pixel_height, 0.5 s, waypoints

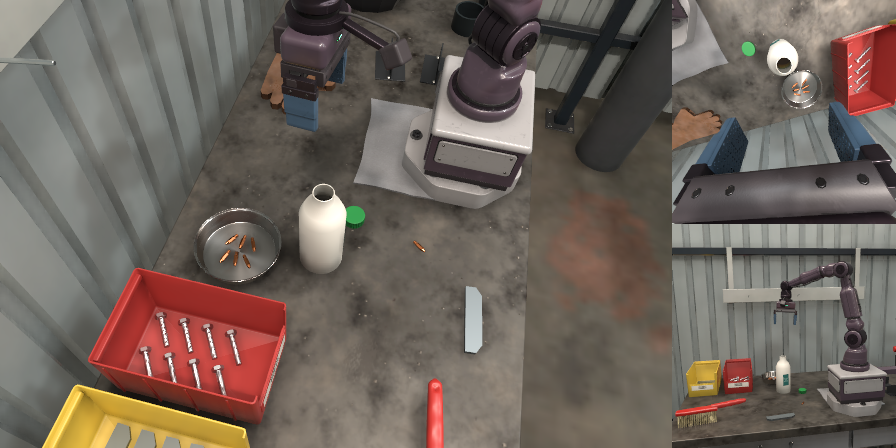R -3 472 514, 2 100 -8, -33 -7 -94, 90. Camera 839, 4 83 56, 100 -5 0

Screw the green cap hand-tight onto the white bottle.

R350131254503429505496
